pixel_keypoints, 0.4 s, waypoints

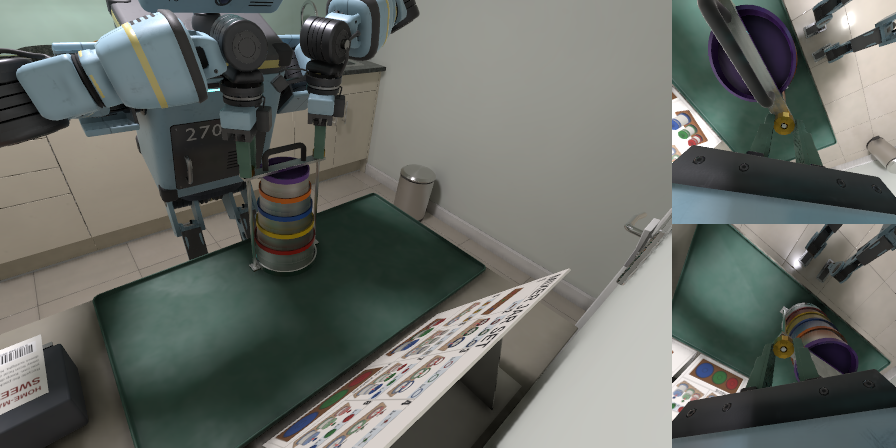R -166 -108 632, -9 80 59, 3 -59 81, 27. L -36 -161 722, -8 80 60, 3 -60 80, 27. Base. Camera 572, 9 -80 -59

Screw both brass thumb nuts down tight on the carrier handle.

R407317500402416515421410486 L486301501489385488475389514 B500500500
